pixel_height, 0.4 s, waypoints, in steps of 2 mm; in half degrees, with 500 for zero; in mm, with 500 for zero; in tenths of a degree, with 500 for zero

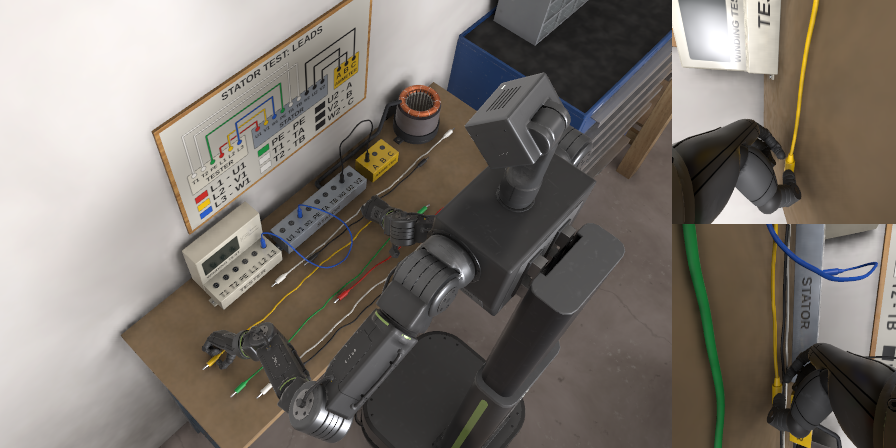R 128 1524 990, 26 72 64, -92 -1 39, 8, tips 15 25 90, 15 54 91, 6 36 62, -8 33 55, -18 33 50. L -289 1525 562, -54 73 -41, 61 0 -80, 9, tips 15 -24 90, 15 -54 92, 5 -37 62, -8 -34 56, -18 -32 50. Base. Camera 2383, 0 85 53, 100 -1 0

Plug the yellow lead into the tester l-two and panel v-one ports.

R378212425500500500501t500500501i500499500m500500500r500500500l500500499 L213360425500500500501t500500500i500500500m500500500r500500499l500500500 B500500500
